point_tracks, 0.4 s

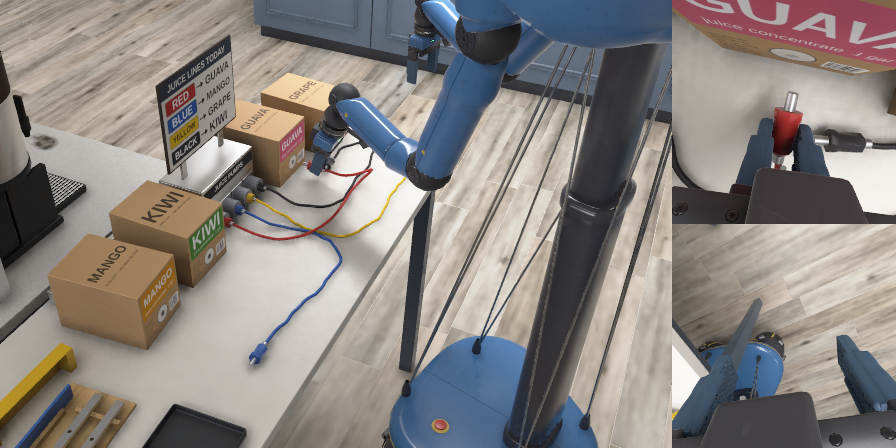R 251 -441 2236, -2 79 61, 63 -47 62, 94. L -46 -148 1974, -30 67 68, 41 -55 72, 22. Base. Camera 1133, 2 -79 -61
0: (424.5, 33.1, 2.163)
1: (409.8, 78.7, 2.201)
2: (431.5, 65.3, 2.272)
10: (330.9, 130.5, 1.893)
11: (320.8, 161.5, 1.990)
12: (313.7, 169.7, 1.959)
base: (0.000, 0.000, 0.000)

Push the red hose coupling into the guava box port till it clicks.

0: (424.5, 33.1, 2.163)
1: (409.8, 78.7, 2.200)
2: (431.5, 65.2, 2.271)
10: (327.9, 130.2, 1.893)
11: (316.1, 163.4, 1.982)
12: (312.7, 167.2, 1.967)
base: (0.000, 0.000, -0.001)
